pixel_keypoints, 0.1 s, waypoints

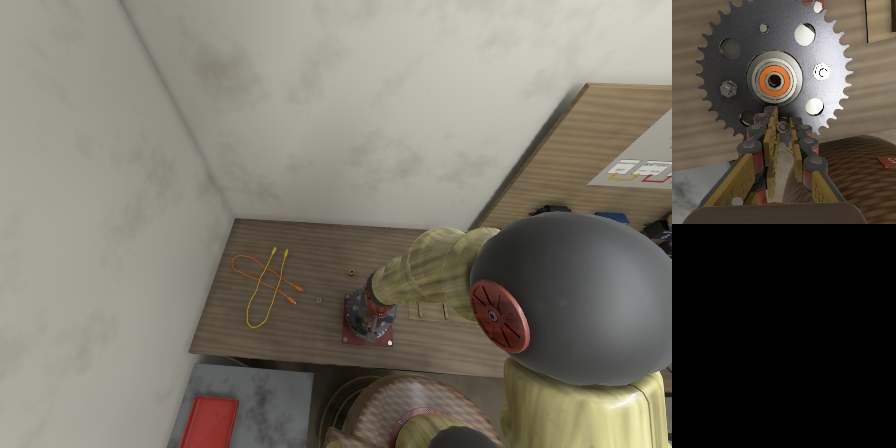R 106 297 813, 0 57 82, 97 20 -14, 11. Base. Camera 976, 0 -57 -82

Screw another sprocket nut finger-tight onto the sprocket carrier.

R538627500527642503540650497 B501501500
